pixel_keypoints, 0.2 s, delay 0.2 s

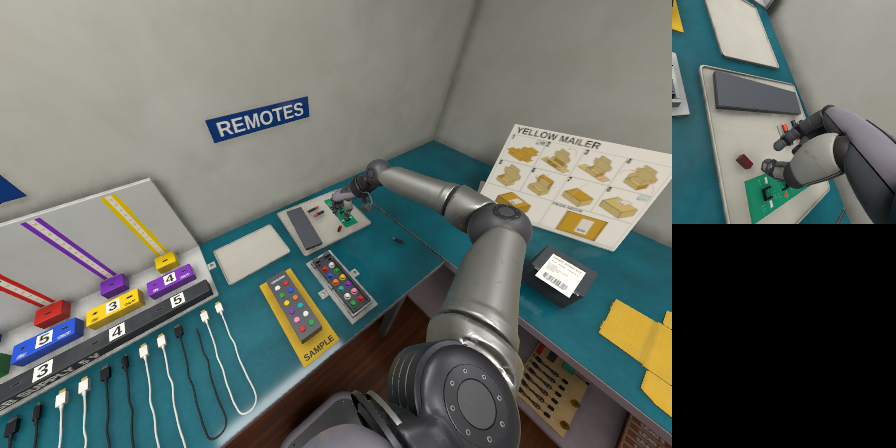R 16 -30 726, 0 68 73, -93 -27 26, 6, tips 13 26 104, 13 53 105, 6 37 62, -8 34 56. Base. Head -36 47. Camera 591, 0 -68 -73

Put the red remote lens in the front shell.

R506440504509486503501483503t500500500m500500499r500500500
